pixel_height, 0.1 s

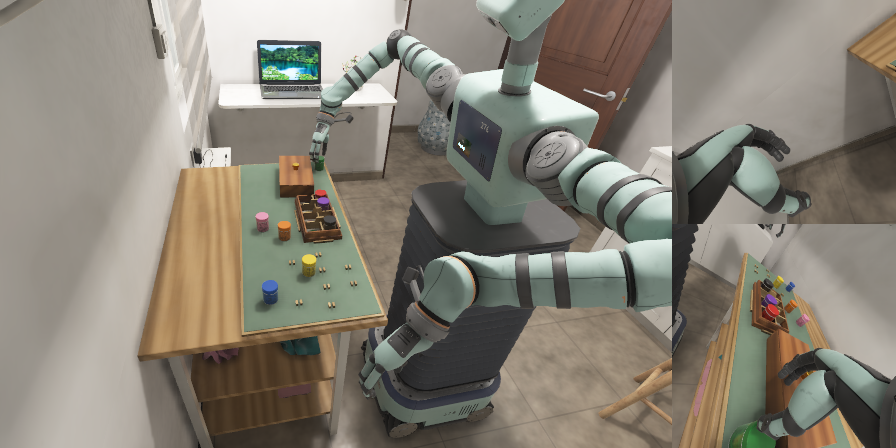R -23 610 1210, -1 100 0, -46 0 -89, 49, tips 12 8 104, 20 70 105, 6 70 105. L 110 549 323, 0 100 0, 79 0 61, 50, tips 12 -8 104, 20 -70 105, 5 -70 105. Base. Camera 695, 4 60 80, 100 -6 0

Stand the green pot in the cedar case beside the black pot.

R319153082499488499499t500499500i500500500m500500500 L383377146500500500501t500500500i500500500m500499500 B500500500
